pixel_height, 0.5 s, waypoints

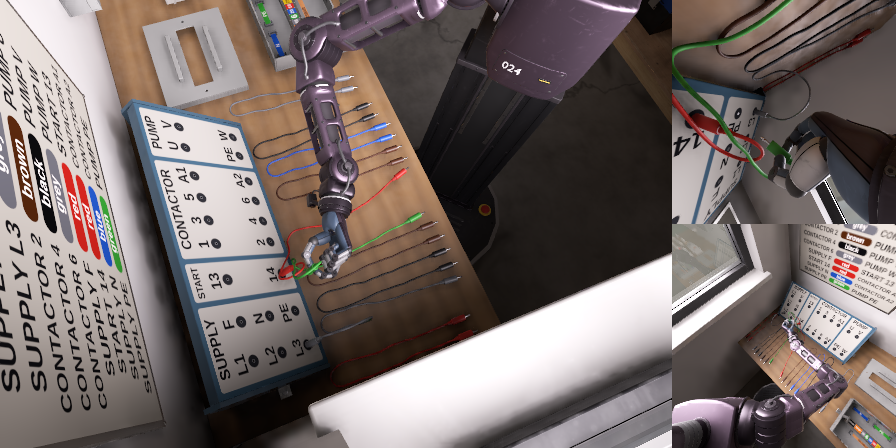R -10 814 201, -63 -18 -75, 68 35 -65, 0, tips 18 30 90, 15 48 91, 5 38 53, -8 36 46, -18 35 42. Base. Camera 958, 4 94 34, 100 -4 0

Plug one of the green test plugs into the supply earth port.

R307306095494501508499t502523483i506479483m500500500r500500500l500500500 B500500500
